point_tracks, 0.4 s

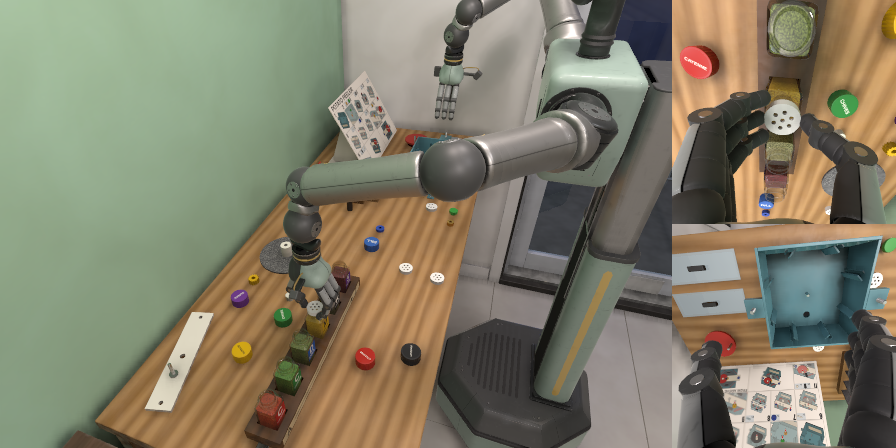R 387 -407 1484, 5 79 61, -36 58 -73, 126, tips 0 -75 145, 23 74 147, 0 74 147, -23 74 147. L -51 186 991, 7 80 60, -93 -16 32, 34, tips 0 25 145, 23 -22 147, 0 -26 147, -23 -22 146. Base. Camera 859, -5 -80 -60
0: (451.1, 70.1, 1.411)
1: (450.5, 97.5, 1.537)
2: (443.2, 113.5, 1.430)
3: (0.000, -0.075, 0.145)
4: (0.023, 0.074, 0.147)
5: (0.000, 0.074, 0.147)
6: (-0.023, 0.074, 0.147)
10: (307.6, 265.0, 0.920)
11: (302.4, 301.0, 1.000)
12: (323.8, 306.2, 0.983)
13: (0.000, 0.025, 0.145)
14: (0.023, -0.022, 0.147)
15: (0.000, -0.026, 0.147)
16: (-0.023, -0.022, 0.146)
base: (0.000, 0.000, 0.000)

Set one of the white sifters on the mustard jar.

0: (451.2, 70.1, 1.411)
1: (450.6, 97.5, 1.537)
2: (443.3, 113.5, 1.430)
10: (307.7, 264.8, 0.920)
11: (301.7, 300.6, 1.001)
12: (324.7, 306.2, 0.982)
13: (0.000, 0.026, 0.145)
14: (0.023, -0.024, 0.147)
15: (0.000, -0.029, 0.147)
16: (-0.023, -0.024, 0.146)
